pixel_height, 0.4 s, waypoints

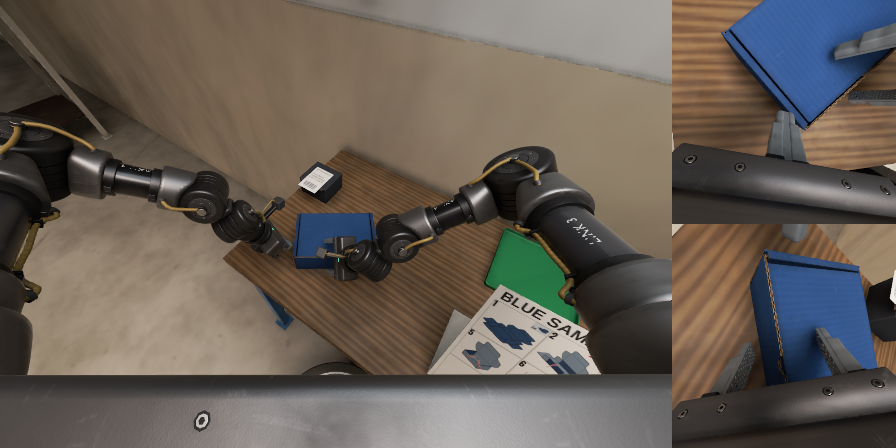R -20 644 350, -46 76 47, -4 -54 84, 76. L -140 611 369, 35 90 27, 61 0 -79, 0. Base. Head 0 54. Camera 712, 0 81 59, 100 0 0

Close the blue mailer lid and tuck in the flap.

R329248108498500500461 L286229123489478476523 B500500500 E499500
